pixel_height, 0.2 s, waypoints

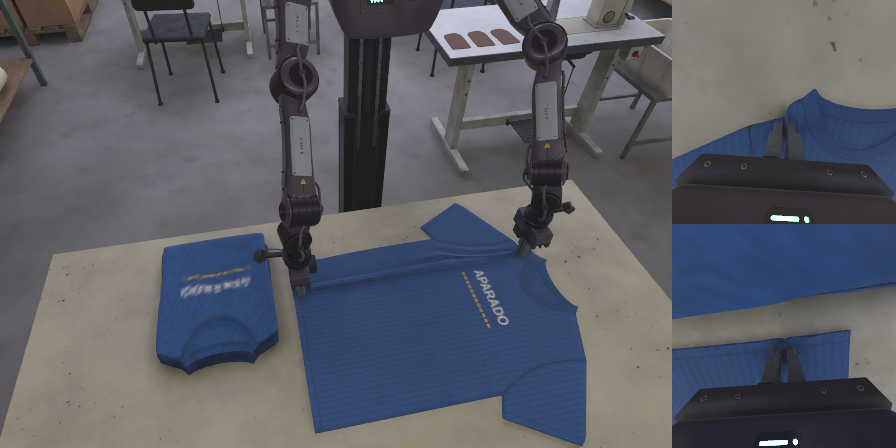R -100 986 691, 0 100 0, -17 0 99, 8. L 510 986 815, 0 100 0, 18 0 -98, 5. Base. Camera 1000, -1 73 68, 100 1 0

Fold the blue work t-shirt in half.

R299288010500500500501 L521250012500500500498 B500500500
